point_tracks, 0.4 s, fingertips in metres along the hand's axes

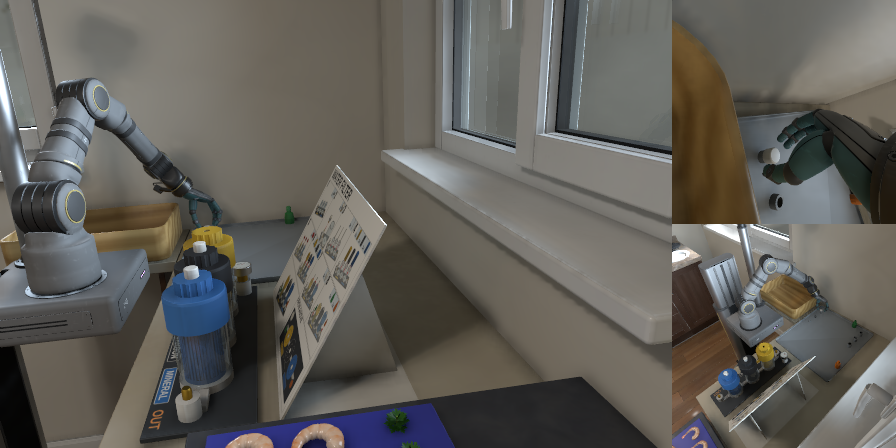R -379 -1 1472, 18 98 13, 78 -22 58, 35, tips 13 15 104, 18 63 105, 3 63 106. Base. Camera 449, -5 -95 -29
0: (197.1, 182.2, 1.456)
1: (196.9, 224.7, 1.456)
2: (214.5, 220.6, 1.488)
3 thumb: (0.013, 0.015, 0.104)
4 index: (0.018, 0.063, 0.105)
5 middle: (0.003, 0.063, 0.106)
base: (0.000, 0.000, 0.000)

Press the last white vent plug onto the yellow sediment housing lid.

0: (197.4, 185.2, 1.458)
1: (197.6, 227.5, 1.458)
2: (214.4, 223.5, 1.489)
3 thumb: (0.013, 0.018, 0.104)
4 index: (0.018, 0.061, 0.105)
5 middle: (0.003, 0.061, 0.106)
